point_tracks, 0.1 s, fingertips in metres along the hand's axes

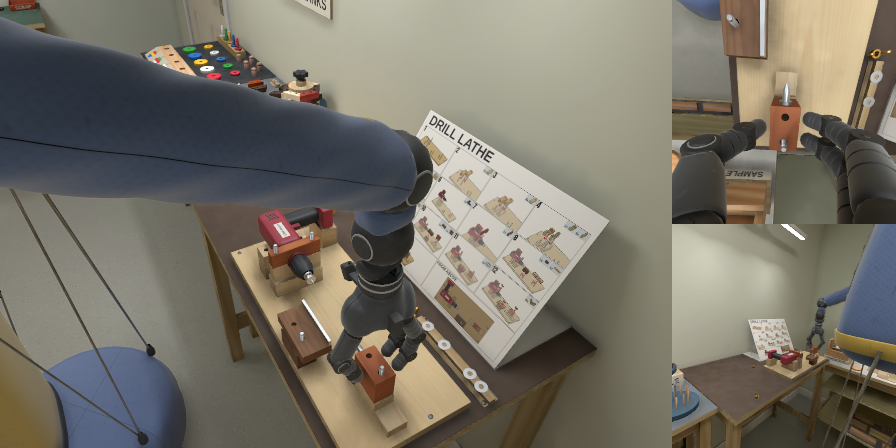R 61 217 742, 2 78 63, 88 -31 37, 46, tips 0 -35 177, 15 34 178, -15 34 178. Base. Camera 749, 0 -78 -63
0: (377.0, 311.0, 0.667)
1: (355.9, 370.7, 0.730)
2: (391.5, 352.9, 0.754)
3 thumb: (0.000, -0.035, 0.177)
4 index: (0.015, 0.034, 0.178)
5 middle: (-0.015, 0.034, 0.178)
base: (0.000, 0.000, 0.000)

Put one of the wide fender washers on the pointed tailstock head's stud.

0: (377.3, 303.0, 0.655)
1: (355.7, 364.3, 0.718)
2: (392.0, 346.5, 0.743)
